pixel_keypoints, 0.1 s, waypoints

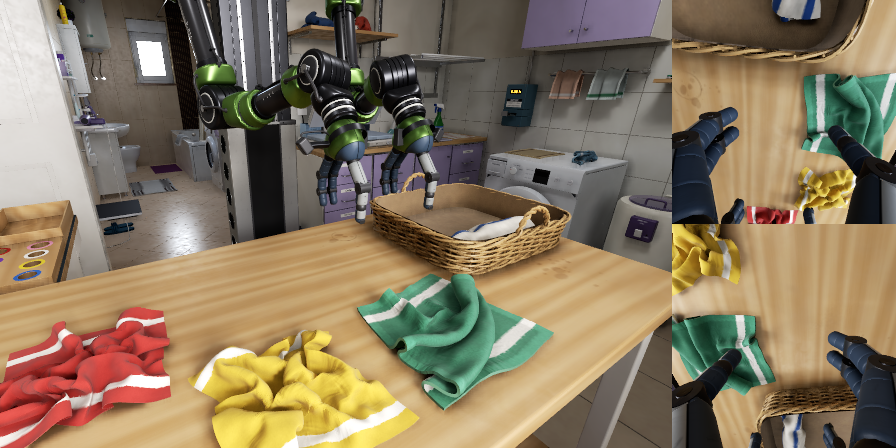R 13 -34 642, 0 93 36, -50 -31 81, 95, tips 0 -57 145, 12 56 147, -12 55 147. L 148 -62 713, 0 93 36, 51 31 -80, 99, tips 0 59 145, 12 -58 147, -12 -58 147. Base. Camera 1263, 0 -93 -36

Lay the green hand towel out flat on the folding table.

R506374496523487495489458501t500499500i500500500m500500500 L574365500590465498551444499t500500500i500500500m500500500 B500500500
